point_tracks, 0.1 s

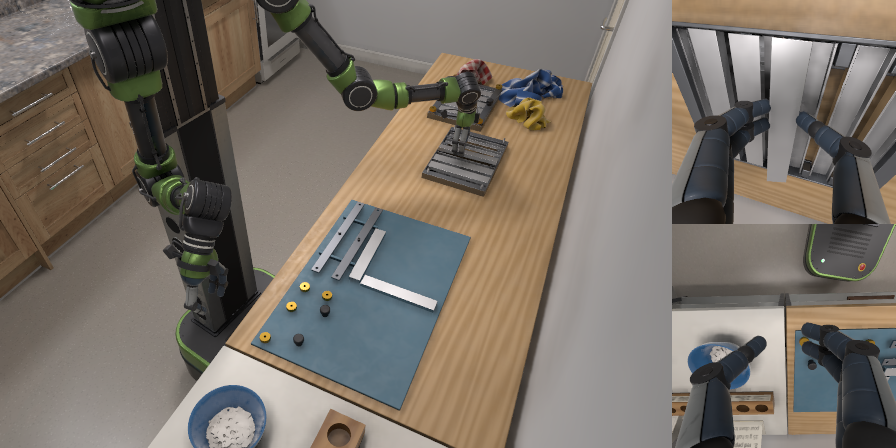R -274 161 1086, 0 72 69, 38 -64 67, 39, tips 0 -28 145, 12 27 147, -12 27 147. L 423 -253 1709, -4 86 51, 45 -44 78, 27, tips 0 22 145, 12 -22 146, -12 -22 147. Base. Camera 1904, 0 -72 -69
0: (197.1, 260.5, 1.003)
1: (200.3, 308.1, 1.066)
2: (215.1, 288.0, 1.105)
3: (0.000, -0.028, 0.145)
4: (0.012, 0.027, 0.147)
5: (-0.012, 0.027, 0.147)
10: (465.7, 114.0, 1.648)
11: (461.5, 146.2, 1.727)
12: (457.9, 150.6, 1.691)
13: (0.000, 0.022, 0.145)
14: (0.012, -0.022, 0.146)
15: (-0.012, -0.022, 0.147)
base: (0.000, 0.000, 0.000)

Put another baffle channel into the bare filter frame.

0: (197.0, 260.5, 1.003)
1: (200.3, 308.1, 1.066)
2: (215.0, 288.0, 1.105)
3: (0.000, -0.029, 0.145)
10: (465.9, 115.0, 1.650)
11: (460.5, 147.6, 1.724)
12: (458.1, 150.7, 1.699)
13: (0.000, 0.007, 0.141)
14: (0.012, -0.010, 0.142)
15: (-0.012, -0.009, 0.143)
